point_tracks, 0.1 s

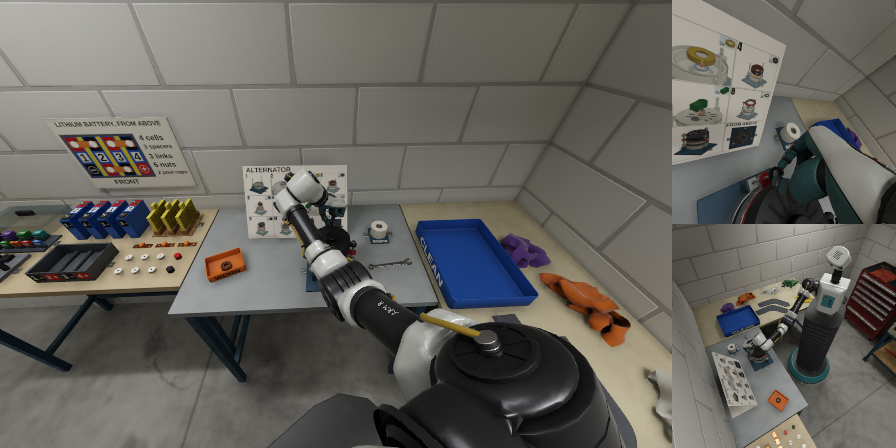R -20 -15 843, 0 75 67, 72 -46 52, 2, tips 15 34 124, 16 59 125, 6 44 66, -10 41 58, -22 40 53. Base. Head -37 41. Camera 733, 0 -75 -66
0: (328.6, 190.1, 0.763)
1: (326.8, 220.2, 0.837)
2: (331.5, 217.3, 0.849)
3: (0.015, 0.034, 0.124)
4: (0.016, 0.059, 0.125)
5: (0.006, 0.044, 0.066)
6: (-0.010, 0.041, 0.058)
7: (-0.022, 0.040, 0.053)
base: (0.000, 0.000, 0.000)
head: (-0.647, 0.722)

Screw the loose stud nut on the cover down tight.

0: (329.2, 190.0, 0.763)
1: (328.4, 221.0, 0.834)
2: (330.8, 216.4, 0.852)
3: (0.015, 0.032, 0.124)
4: (0.015, 0.062, 0.125)
5: (0.006, 0.044, 0.067)
6: (-0.009, 0.040, 0.058)
7: (-0.022, 0.040, 0.054)
